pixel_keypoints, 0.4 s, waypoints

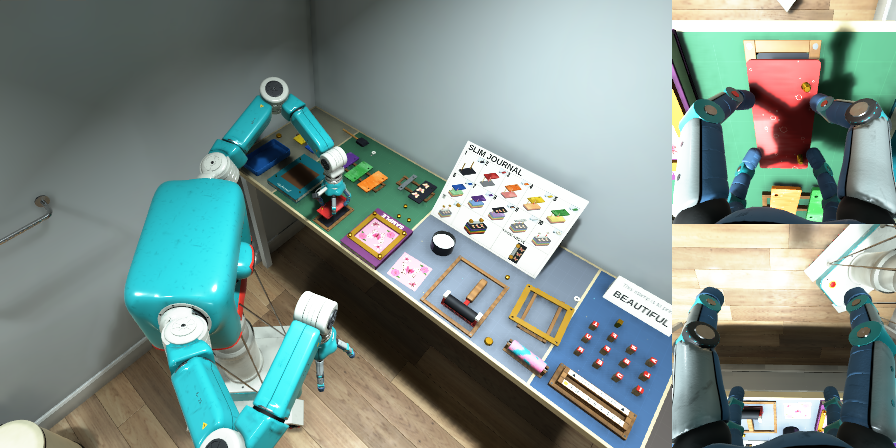R -36 308 970, 1 64 77, -4 -77 64, 126, tips 0 -73 123, 72 0 123, 0 72 123, -72 0 123. L -9 -76 1517, 0 63 78, -100 2 -2, 69, tips 0 40 123, 43 0 124, 0 -42 124, -42 0 124. Base. Camera 1194, -1 -63 -77

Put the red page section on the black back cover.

R481661500 L496437507487471507507470506t500473491i461500485m500539485r539500485 B500500500
